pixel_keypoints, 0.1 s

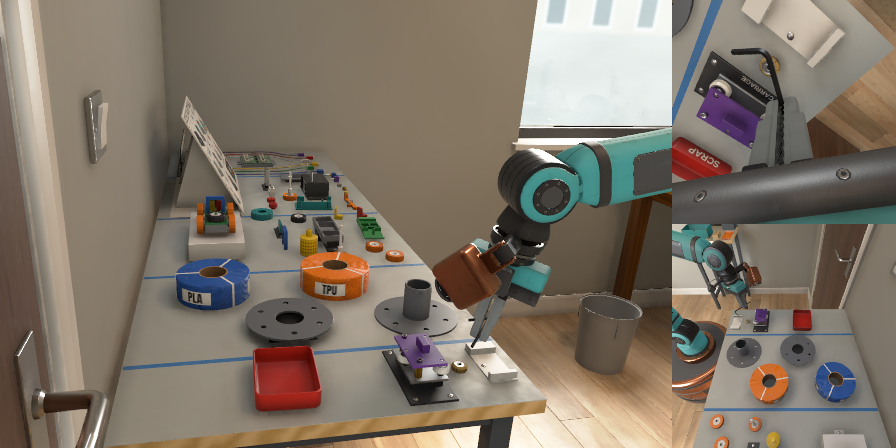R 210 153 839, -24 91 35, 85 37 -37, 3. Base. Camera 494, 4 -95 -32

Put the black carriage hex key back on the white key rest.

R707564547661663528672670539 B500500500
